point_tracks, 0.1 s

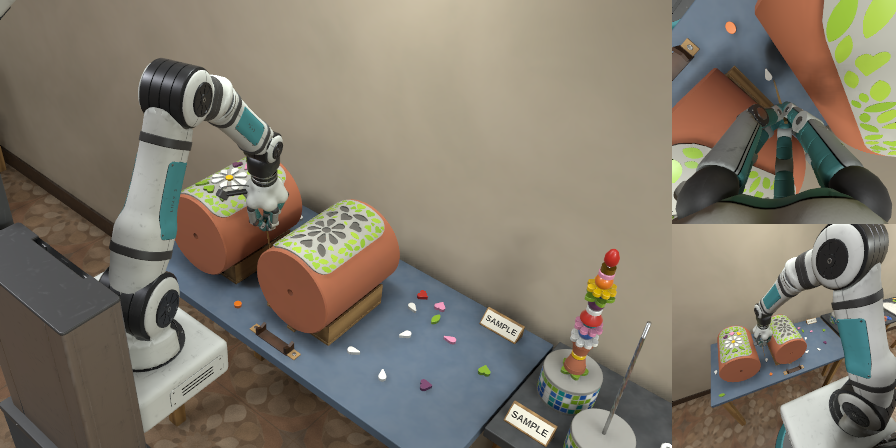R -166 -2 1813, -3 67 74, 65 -54 53, 0, tips 0 -8 148, 7 -5 151, 6 3 149, -3 5 150, -6 -3 146. Base. Camera 1298, 4 -79 -61
0: (263.9, 186.9, 1.724)
1: (262.7, 224.6, 1.808)
2: (268.6, 220.1, 1.818)
3: (0.000, -0.008, 0.148)
4: (0.007, -0.005, 0.151)
5: (0.006, 0.003, 0.149)
6: (-0.003, 0.005, 0.150)
7: (-0.006, -0.003, 0.146)
base: (0.000, 0.000, 0.000)

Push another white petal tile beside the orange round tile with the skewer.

0: (260.9, 190.4, 1.713)
1: (258.1, 229.7, 1.792)
2: (267.4, 222.5, 1.809)
3: (0.002, 0.007, 0.139)
4: (-0.009, 0.004, 0.141)
5: (-0.007, -0.016, 0.134)
6: (0.004, -0.016, 0.138)
7: (0.009, 0.004, 0.136)
